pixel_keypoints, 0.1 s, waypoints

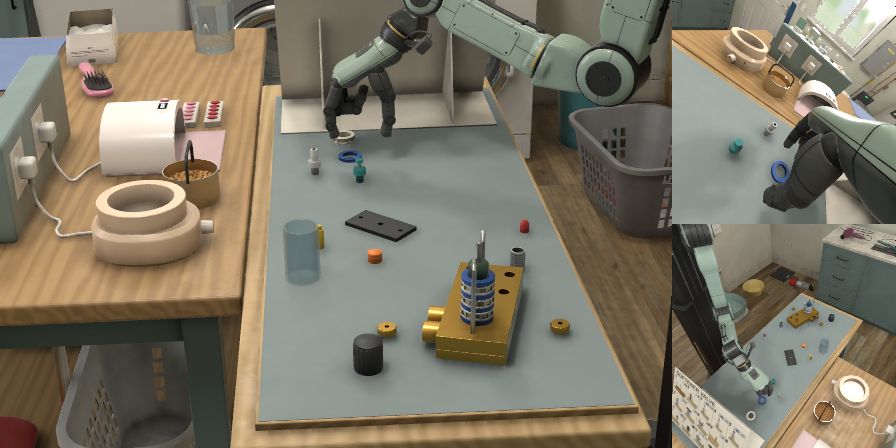R 42 -170 1997, 4 90 44, -100 3 4, 48, tips 19 10 149, 19 102 150, 8 53 89, -13 48 80. Base. Camera 808, -3 -90 -44

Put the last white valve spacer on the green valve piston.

R514256524533347525500351524t500500500i500500500m500500499r500500500 B501500500
